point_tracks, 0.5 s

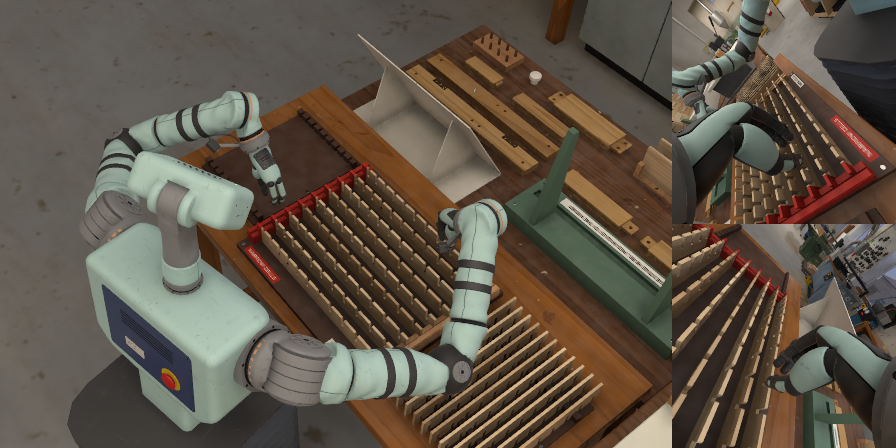R 235 35 1832, 0 62 79, -32 -75 59, 12, tips 12 27 105, 17 51 105, 3 51 105. L -143 -61 1871, 2 64 77, -65 -58 50, 20, tips 13 -23 105, 18 -55 105, 4 -56 105. Base. Camera 1585, 0 -62 -78
0: (451.9, 203.5, 1.737)
1: (448.7, 245.3, 1.822)
2: (442.8, 233.8, 1.841)
3: (0.012, 0.027, 0.105)
4: (0.017, 0.051, 0.105)
5: (0.003, 0.051, 0.105)
10: (264.0, 156.3, 1.778)
11: (263.3, 189.8, 1.880)
12: (274.5, 200.1, 1.861)
13: (0.013, -0.023, 0.105)
14: (0.018, -0.055, 0.105)
15: (0.004, -0.056, 0.105)
base: (0.000, 0.000, 0.000)

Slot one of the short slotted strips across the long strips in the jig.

0: (452.0, 203.6, 1.737)
1: (448.7, 245.3, 1.822)
2: (442.8, 233.9, 1.841)
3: (0.013, 0.027, 0.105)
10: (260.1, 156.7, 1.776)
11: (259.1, 189.0, 1.880)
12: (269.5, 200.0, 1.860)
